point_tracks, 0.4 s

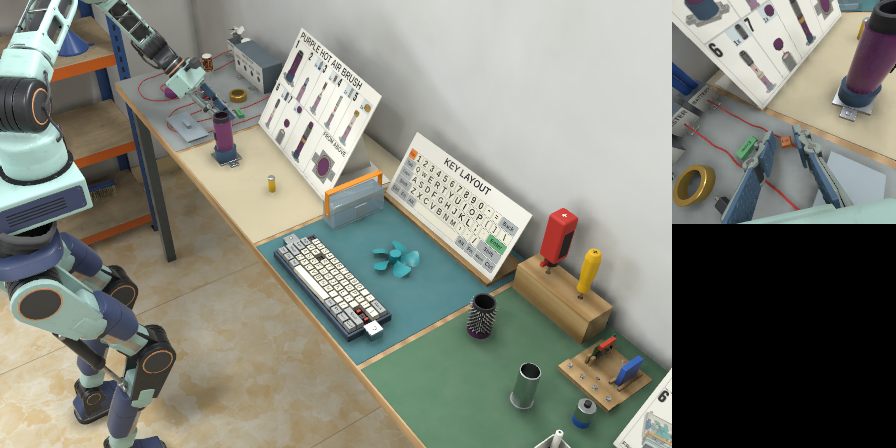R -317 -306 1930, 67 66 34, -27 64 -72, 32. Base. Camera 1838, 0 -76 -65
0: (193.6, 85.6, 1.889)
1: (228.0, 111.5, 1.948)
2: (221.0, 121.0, 1.911)
base: (0.000, 0.000, 0.000)

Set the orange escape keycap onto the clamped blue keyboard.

0: (193.7, 86.2, 1.890)
1: (226.3, 114.4, 1.940)
2: (222.7, 119.3, 1.921)
